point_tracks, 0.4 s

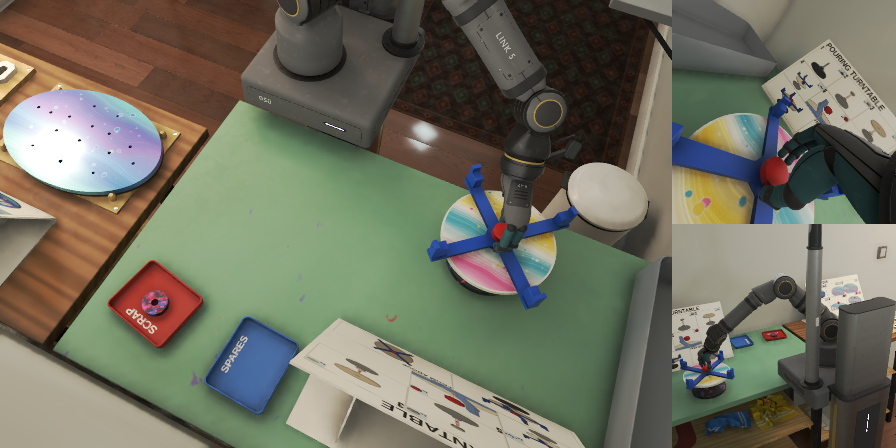R 284 14 840, -4 48 88, -19 86 -47, 40, tips 13 12 104, 17 66 105, 3 64 105. Base. Camera 851, 3 -47 -88
0: (529.7, 194.0, 0.735)
1: (503.1, 216.3, 0.854)
2: (502.2, 247.1, 0.826)
3: (0.013, 0.012, 0.104)
4: (0.017, 0.066, 0.105)
5: (0.003, 0.064, 0.105)
base: (0.000, 0.000, 0.000)

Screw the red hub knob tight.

0: (529.6, 194.6, 0.737)
1: (487.8, 218.5, 0.854)
2: (516.9, 243.8, 0.833)
3: (0.013, 0.011, 0.104)
4: (0.017, 0.068, 0.105)
5: (0.004, 0.067, 0.106)
